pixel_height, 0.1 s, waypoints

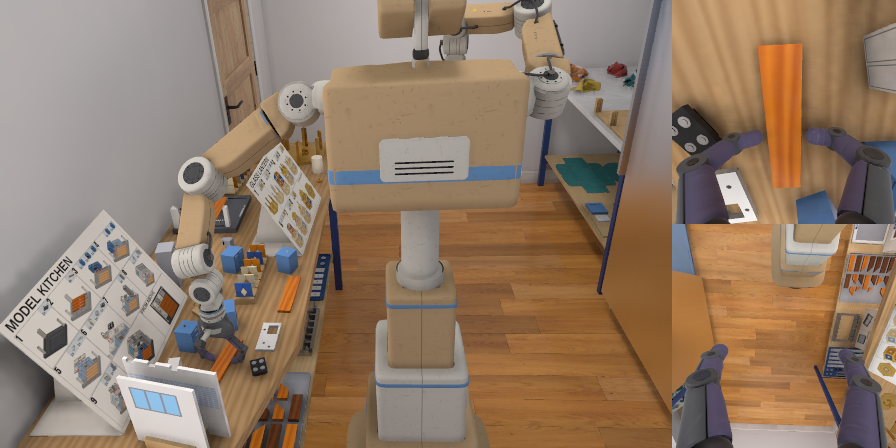R 318 561 1595, 0 100 0, -100 0 7, 126, tips 0 -74 146, 0 74 147. L -350 954 1030, 0 100 0, -97 0 24, 44, tips 0 31 130, 0 -30 131. Base. Camera 959, -3 49 87, 100 7 0

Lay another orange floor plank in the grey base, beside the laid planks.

R452121398500500500500 L223361005500499500492t500497500i500502500 B499500500
